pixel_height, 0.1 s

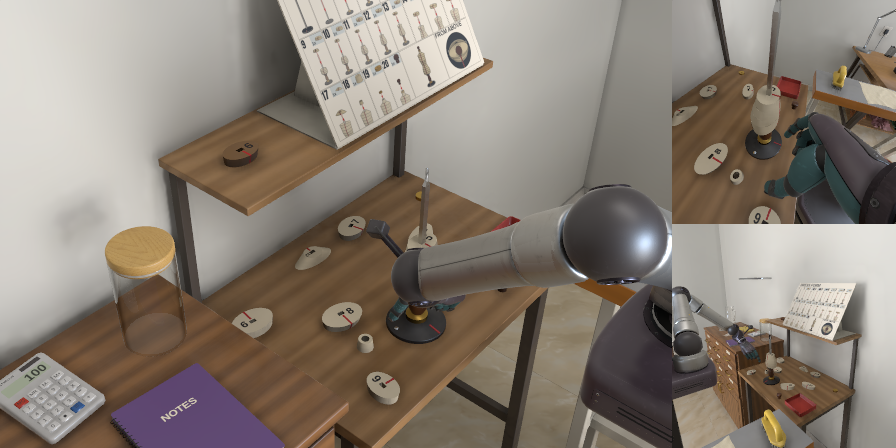R 126 927 1030, -29 91 31, 73 0 68, 51, tips 15 2 125, 15 91 125, 6 44 74, -10 40 66, -21 39 59. Base. Camera 1070, 0 60 80, 100 0 0

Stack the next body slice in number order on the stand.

R410311129498477499501t500500500m500500500r500500500l500500500 B500500500
